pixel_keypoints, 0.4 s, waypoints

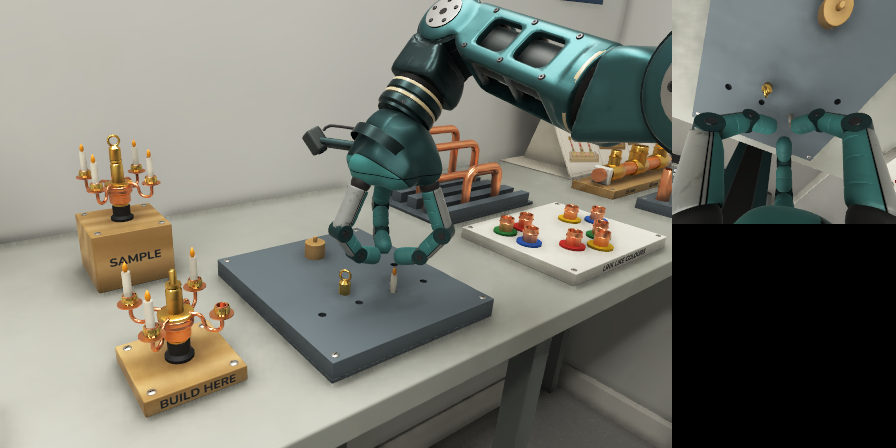R 53 39 560, -4 93 36, 83 -17 53, 19, tips 0 -18 136, 15 9 136, -15 9 136. Camera 286, 4 -93 -36

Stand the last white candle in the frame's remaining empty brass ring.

R568392511546557512569547508t500500500i500500500m500500500
